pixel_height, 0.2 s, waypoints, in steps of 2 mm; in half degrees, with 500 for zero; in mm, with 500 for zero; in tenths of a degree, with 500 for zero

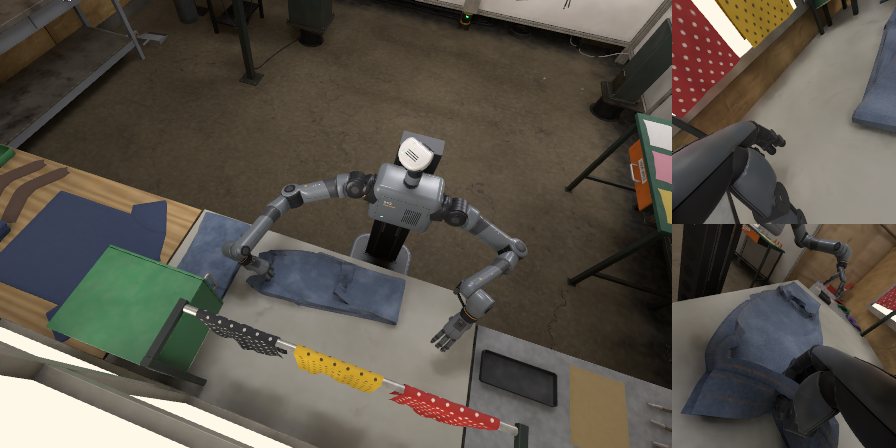R -260 1451 602, 1 100 0, 95 -1 -31, 9, tips 18 42 118, 25 66 123, 6 70 123, -15 70 121. L 501 1351 316, -1 100 2, 68 -1 73, 96, tips 17 13 122, 29 -106 123, 6 -107 125, -18 -108 121. Base. Camera 2290, 4 86 51, 100 -5 0

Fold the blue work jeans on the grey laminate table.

R264271418500500500491t501507498i499487497m500495500r501494500 L443331470500500500500t500500500i500500500m500500500r500500500 B500500500
